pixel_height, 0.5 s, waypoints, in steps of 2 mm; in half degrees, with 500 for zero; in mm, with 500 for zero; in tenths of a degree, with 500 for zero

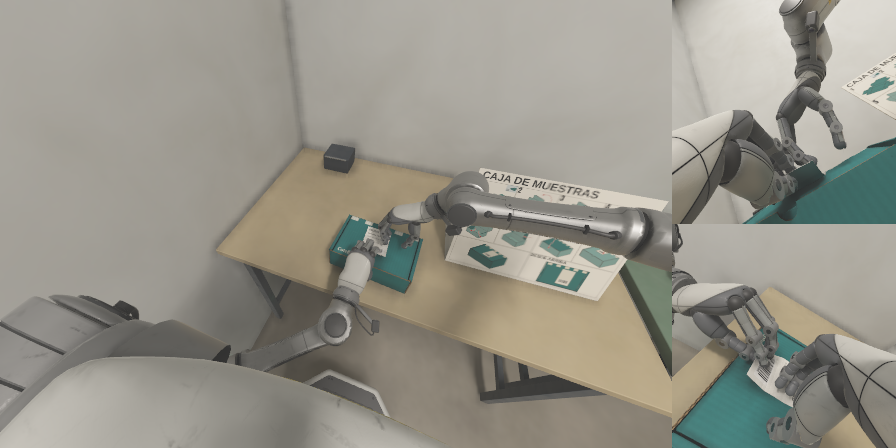R 173 529 384, -4 100 -9, -91 0 42, 36, tips 14 25 134, 25 77 136, 7 76 135, -11 77 131. L 104 538 359, 37 47 80, -15 88 -45, 0, tips 17 -43 134, 25 -55 136, 7 -57 135, -11 -50 130. Base. Camera 1421, 0 76 65, 100 0 0

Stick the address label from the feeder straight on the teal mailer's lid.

R412252438500500501501t500501500i500500500m500500500r500500500 L372250441t495489496i498506497m499503499r500502499 B500500500
